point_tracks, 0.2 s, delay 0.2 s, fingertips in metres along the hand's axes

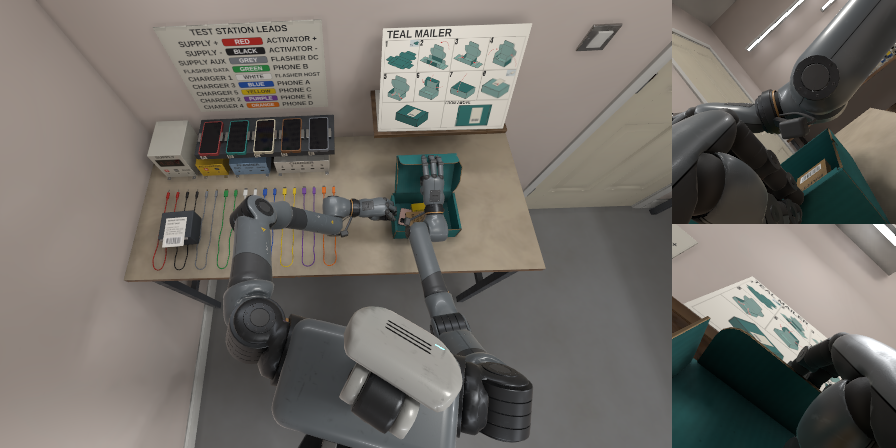R 311 -191 1110, 0 -76 66, -5 -65 -75, 76, tips 17 0 124, 28 93 125, 6 93 125, -17 93 121. L 199 -23 1140, 67 26 70, -74 31 60, 0, tips 16 -40 123, 24 -50 125, 6 -49 124, -13 -47 121. Base. Camera 1940, -3 -41 -91
0: (430.4, 192.3, 1.031)
1: (421.6, 178.9, 1.146)
2: (426.1, 157.4, 1.074)
3 thumb: (0.017, 0.000, 0.124)
4 index: (0.028, 0.093, 0.125)
5 middle: (0.006, 0.093, 0.125)
6 ring: (-0.017, 0.093, 0.121)
10: (370.5, 206.8, 1.057)
11: (388.0, 217.4, 1.146)
12: (392.7, 215.6, 1.134)
13 thumb: (0.016, -0.040, 0.123)
14 index: (0.024, -0.050, 0.125)
15 middle: (0.006, -0.049, 0.124)
16 ring: (-0.013, -0.047, 0.121)
base: (0.000, 0.000, 0.000)

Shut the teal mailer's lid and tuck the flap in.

0: (430.3, 192.6, 1.038)
1: (421.7, 178.4, 1.149)
2: (425.6, 159.2, 1.084)
3 thumb: (0.017, 0.008, 0.125)
4 index: (0.027, 0.087, 0.126)
5 middle: (0.006, 0.090, 0.125)
6 ring: (-0.016, 0.087, 0.121)
10: (370.9, 206.9, 1.060)
11: (388.2, 217.5, 1.150)
12: (392.9, 215.8, 1.138)
13 thumb: (0.016, -0.042, 0.122)
14 index: (0.024, -0.047, 0.124)
